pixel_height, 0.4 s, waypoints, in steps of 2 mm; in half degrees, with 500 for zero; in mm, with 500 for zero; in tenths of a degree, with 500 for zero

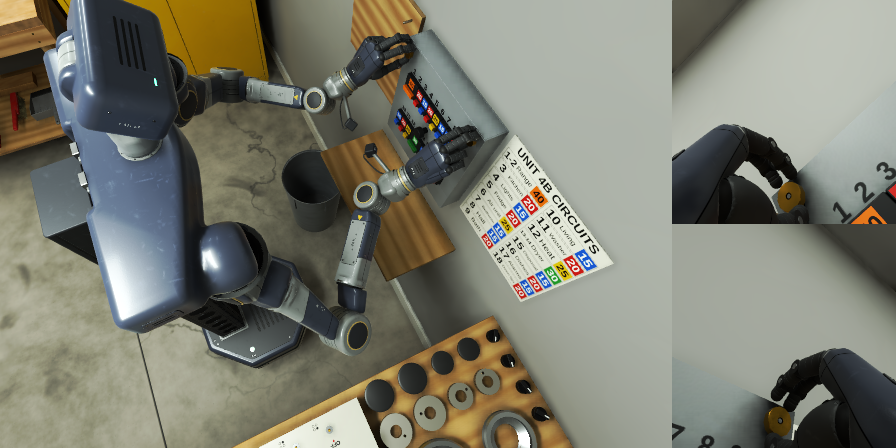R 297 656 472, 91 0 42, 7 -99 -15, 28, tips 14 28 124, 26 72 126, 7 70 125, -10 43 56, -22 42 51. L 185 656 717, 91 1 42, -8 99 15, 26, tips 20 -29 123, 25 -70 126, 5 -70 125, -10 -42 56, -22 -42 51. Base. Camera 1989, 3 92 39, 100 -3 0

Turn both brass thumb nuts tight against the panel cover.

R467141666455500480509t501493501i499501500m499502500r500498506l501497506 L406053666456499479510t495508501i500496500m501498501r500501506l501503506 B500500500
